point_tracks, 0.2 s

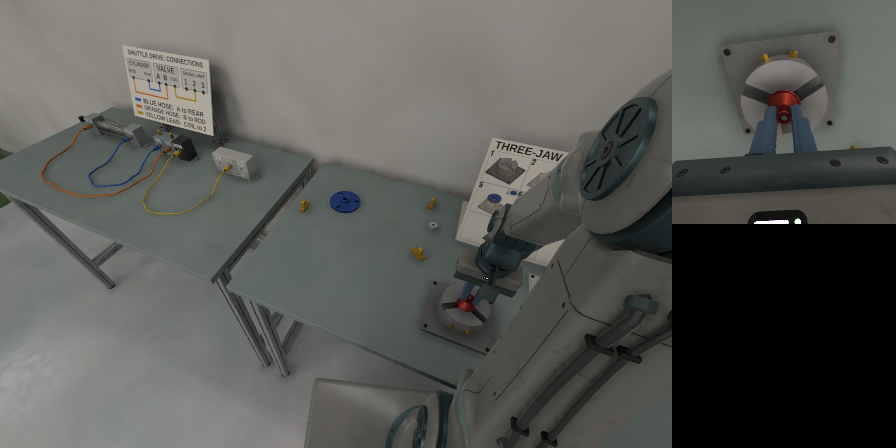R 298 161 643, 0 69 73, -91 -31 29, 15. Base. Camera 675, 0 -68 -73
0: (491.1, 264.0, 0.555)
1: (477.9, 298.6, 0.638)
2: (461.7, 292.7, 0.648)
base: (0.000, 0.000, 0.000)

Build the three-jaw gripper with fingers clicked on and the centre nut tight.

0: (488.1, 268.5, 0.566)
1: (472.2, 300.7, 0.651)
2: (462.8, 297.2, 0.657)
